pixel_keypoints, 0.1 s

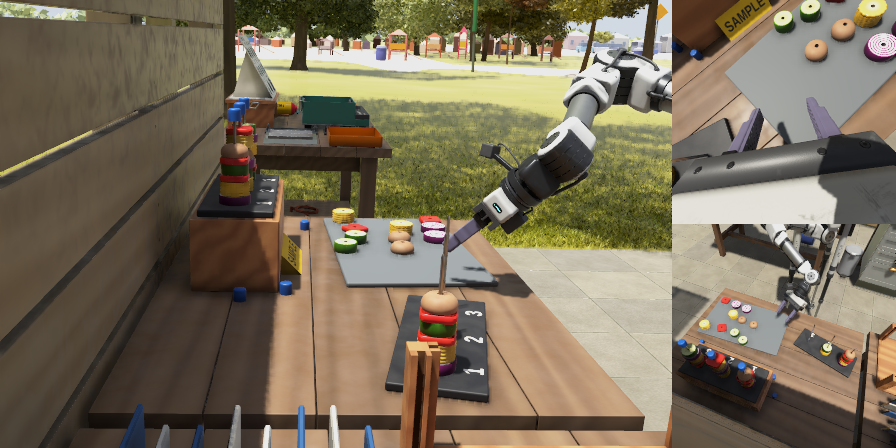R 207 25 1187, -65 58 50, 46 -22 86, 61. Base. Camera 403, 3 -96 -26

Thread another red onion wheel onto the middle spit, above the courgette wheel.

R665444549605512554623497549 B500500500
